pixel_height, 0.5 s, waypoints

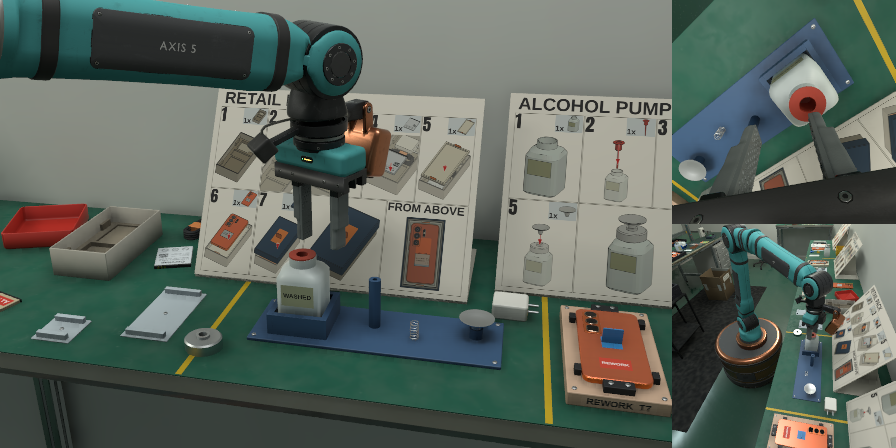R -24 378 880, 0 100 0, -79 0 61, 44. Camera 518, 0 38 92, 100 1 0

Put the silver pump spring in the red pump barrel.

R406256120500496500500
